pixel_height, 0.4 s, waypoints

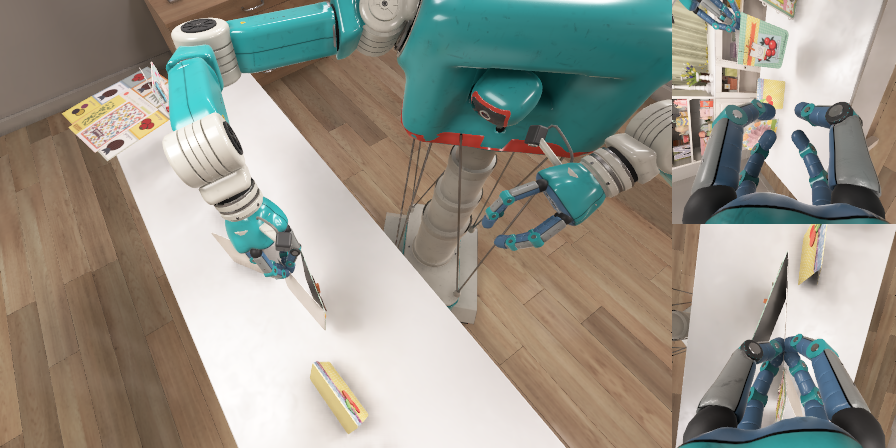R -109 481 198, 28 91 -31, -96 28 -4, 0, tips 0 -5 123, 7 0 122, 0 6 123, -6 0 123. L 207 436 229, -78 59 -23, -2 35 94, 31, tips 0 24 123, 21 0 123, 0 -21 123, -21 0 123. Camera 683, -5 87 49, 100 6 0

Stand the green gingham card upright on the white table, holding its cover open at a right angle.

R316250235499534499500t500518488i477500484m500477484r523500483 L480229246488475496482t500490497i487500495m500513495r513500495
